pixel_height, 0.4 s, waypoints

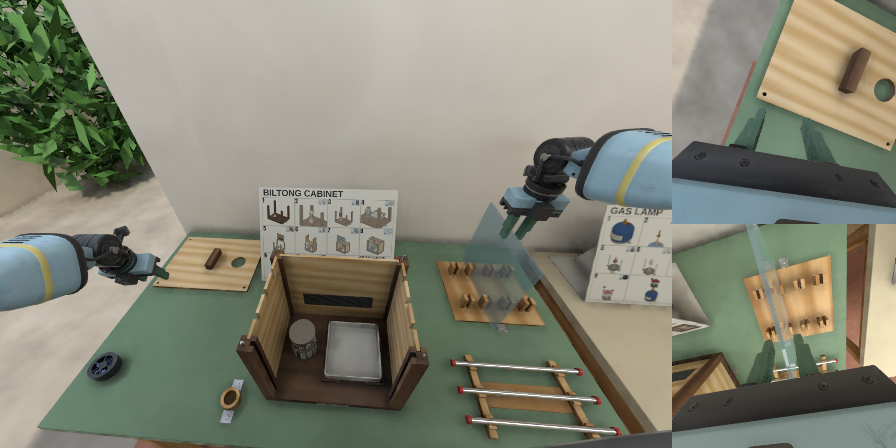R 444 417 457, -2 100 0, 100 2 -7, 28. L -528 574 446, -4 92 38, 99 0 10, 50. Base. Head -6 40. Camera 659, 0 64 76, 100 0 0

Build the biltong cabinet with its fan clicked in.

R507239221500500500500 L153275085 B500500500 E500501
